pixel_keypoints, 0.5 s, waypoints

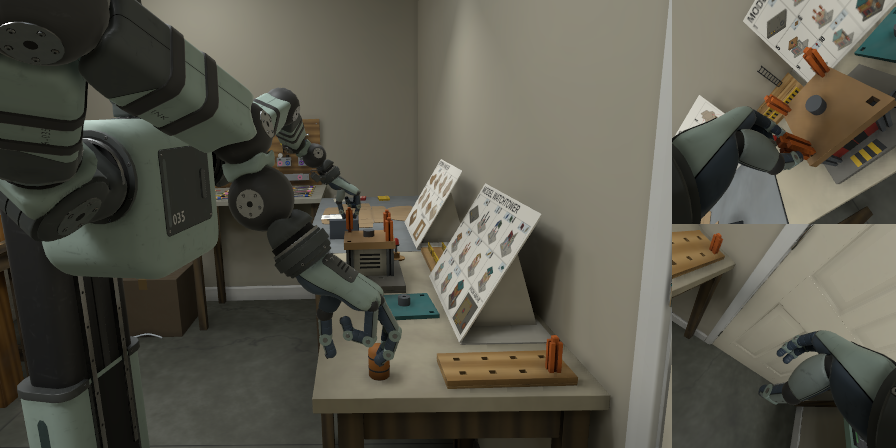R 22 143 572, 3 97 22, 97 2 -22, 44, tips 13 11 105, 20 68 106, 5 68 105, -8 34 56. L 40 -26 1486, 3 98 20, -100 4 -2, 9, tips 13 -24 105, 13 -54 105, 5 -37 59, -8 -34 52. Base. Camera 1267, -4 -98 -22

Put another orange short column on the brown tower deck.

R516535499489683500549690498t500500500i500500500m500500500r500500500 L511431502509490502515491502t500497499i500502499m500500500r500500501 B500500500
